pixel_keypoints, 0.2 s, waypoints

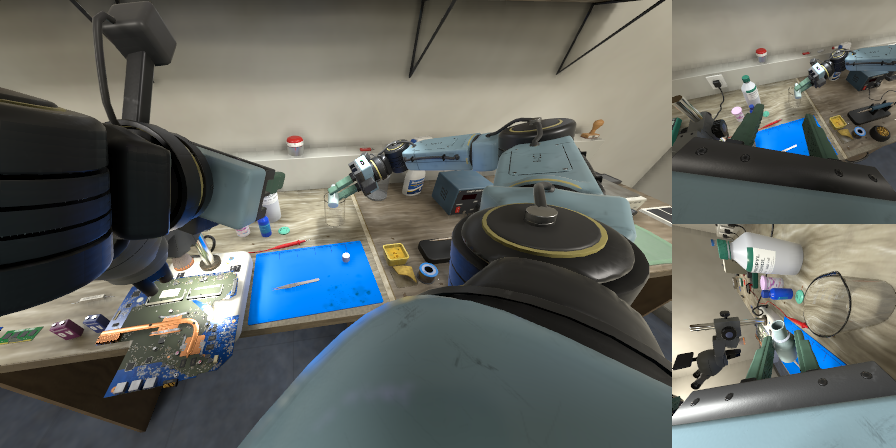R -3 -86 651, -86 49 12, 36 42 84, 29. L -105 -65 280, 12 -26 96, 95 32 -3, 55. Camera 483, 0 -77 -64

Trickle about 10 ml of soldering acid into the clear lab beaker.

R533424515497452522499459483 L339431502
